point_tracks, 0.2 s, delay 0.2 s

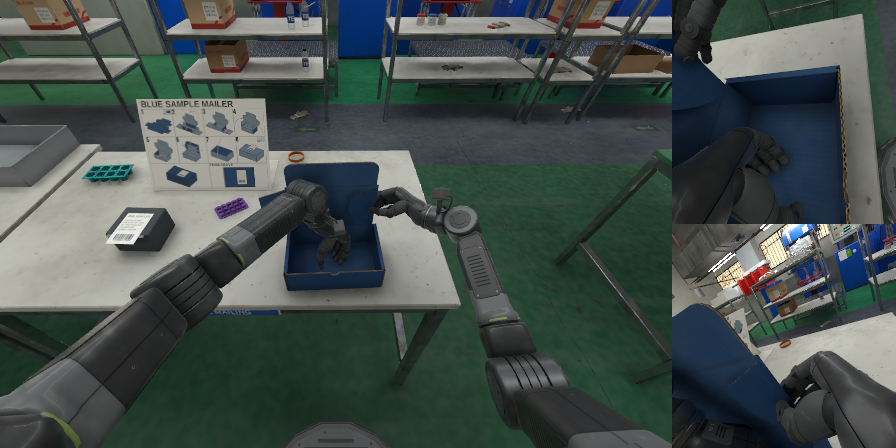R 89 -38 719, -91 25 34, 1 -79 61, 0, tips 15 47 119, 20 60 124, 4 61 124, -13 62 122, -28 62 109. L -14 104 753, -20 88 44, -76 14 -63, 46, tips 15 -17 124, 21 -78 126, 4 -76 125, -13 -78 122, -28 -80 109. Base. Head 0 46. Camera 1446, 0 -69 -73
0: (416.9, 195.0, 0.678)
1: (370.1, 211.3, 0.713)
2: (369.6, 205.3, 0.725)
3: (0.015, 0.047, 0.119)
4: (0.020, 0.060, 0.124)
5: (0.004, 0.061, 0.124)
6: (-0.013, 0.062, 0.122)
7: (-0.028, 0.062, 0.109)
10: (338.8, 222.4, 0.701)
11: (320.0, 264.5, 0.733)
12: (338.9, 258.8, 0.774)
13: (0.015, -0.017, 0.124)
14: (0.021, -0.078, 0.126)
15: (0.004, -0.076, 0.125)
16: (-0.013, -0.078, 0.122)
17: (-0.028, -0.080, 0.109)
base: (0.000, 0.000, 0.000)
head: (-0.001, 0.803)

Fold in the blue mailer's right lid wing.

0: (414.0, 195.2, 0.678)
1: (367.4, 211.7, 0.713)
2: (366.9, 205.8, 0.725)
3: (0.019, 0.069, 0.108)
4: (0.020, 0.042, 0.117)
5: (0.005, 0.052, 0.121)
6: (-0.012, 0.056, 0.120)
7: (-0.028, 0.059, 0.109)
10: (339.0, 225.4, 0.706)
11: (319.0, 267.6, 0.734)
12: (339.7, 261.7, 0.780)
14: (0.021, -0.078, 0.125)
15: (0.005, -0.089, 0.127)
16: (-0.013, -0.086, 0.122)
17: (-0.028, -0.079, 0.109)
